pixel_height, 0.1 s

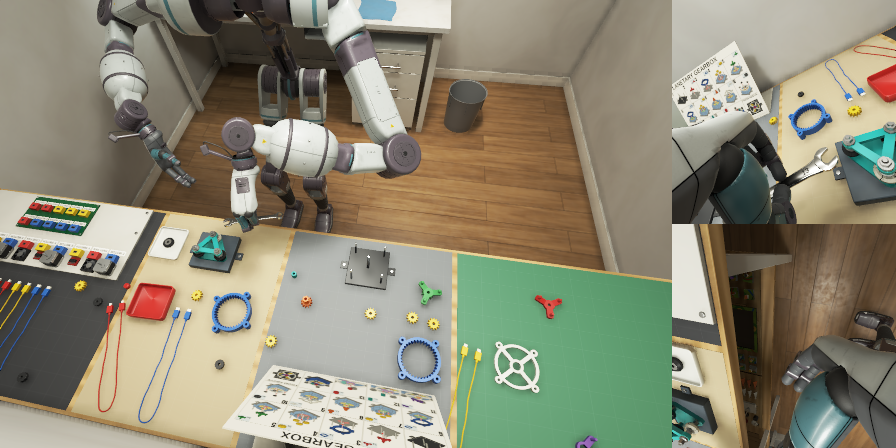R -573 920 783, 79 5 -61, -4 100 3, 91, tips 22 2 153, 30 113 155, 6 114 154. L -280 847 536, 0 100 0, -13 0 99, 0, tips 24 -44 134, 27 -70 135, 9 -56 78. Base. Camera 984, -4 85 52, 100 4 0

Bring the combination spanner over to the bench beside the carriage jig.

R184176043501501501481t500511500i500490500m500489500 L246217135500490500501t501491494i501507497m500500500 B500500500
